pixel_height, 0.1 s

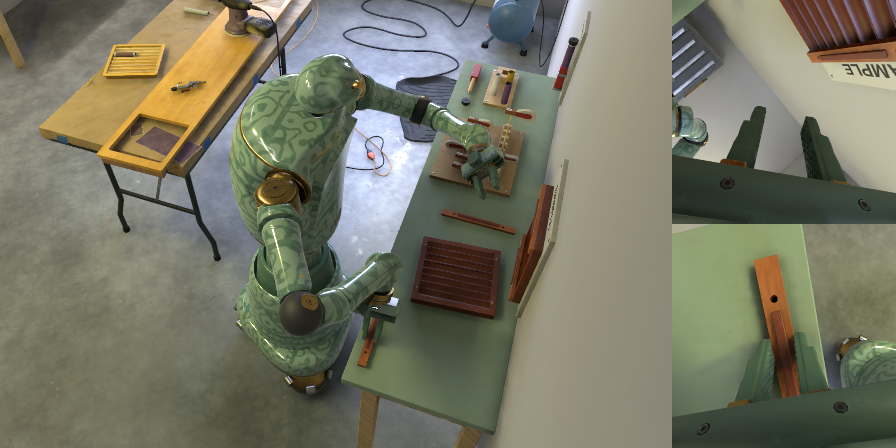R 94 1345 757, -11 92 -37, -95 1 31, 21. L 401 1106 1052, -1 -5 -100, 66 -75 3, 36. Camera 1361, 0 76 65, 100 0 0

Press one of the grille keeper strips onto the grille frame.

R372328045500500500491 L488190247508502492496
